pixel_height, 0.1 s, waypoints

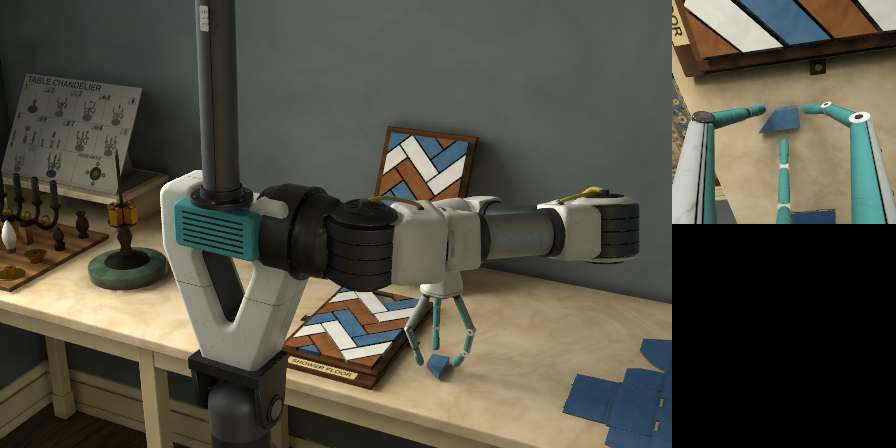R 205 889 1461, 0 100 0, 89 0 45, 65, tips 0 -39 199, 34 19 199, -34 20 200. Base. Camera 916, 0 38 92, 100 0 0

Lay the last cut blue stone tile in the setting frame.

R436359016500500500488t500507500i493496500m507495500 B500500500
